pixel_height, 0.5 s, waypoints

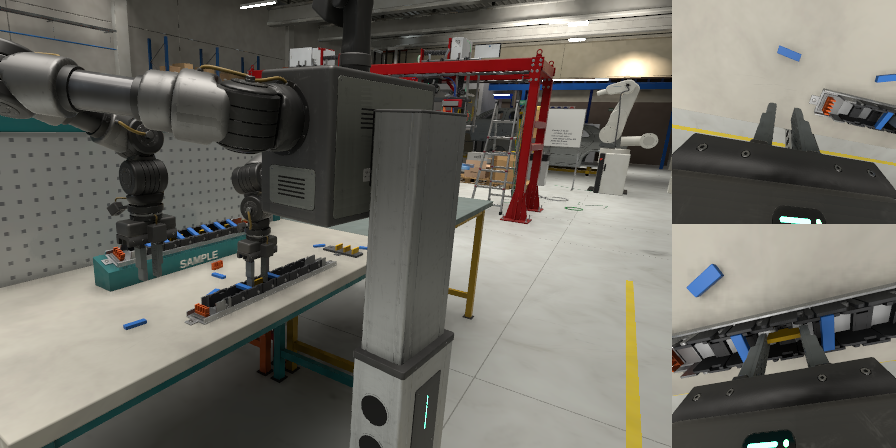R -203 435 1117, -2 100 1, 56 0 83, 43. L -390 331 867, 0 100 0, 56 0 83, 22. Base. Camera 476, 1 23 97, 100 -4 0

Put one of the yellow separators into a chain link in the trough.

R257283029500500500491 L149271146500501500500 B500500499
